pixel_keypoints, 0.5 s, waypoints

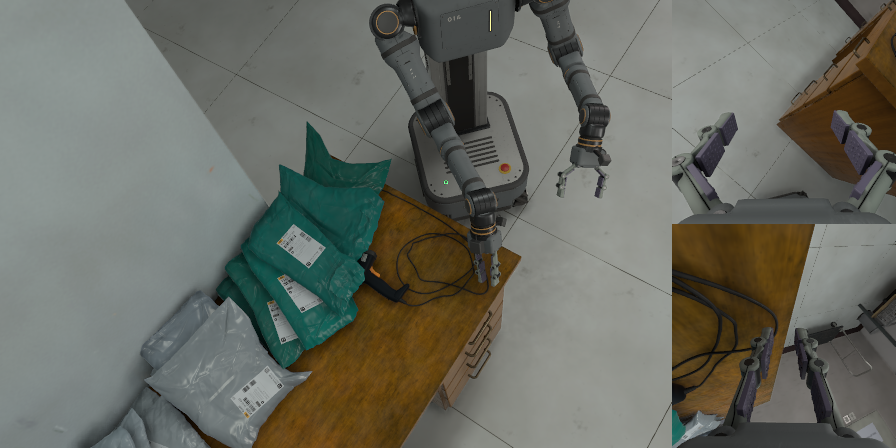R 412 143 1725, 19 86 47, 72 20 -67, 26. L 690 -76 1809, -7 95 31, -98 -1 -19, 106. Camera 2492, -21 -41 -89

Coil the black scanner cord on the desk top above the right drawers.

R643537510 L748397500720458500760459500
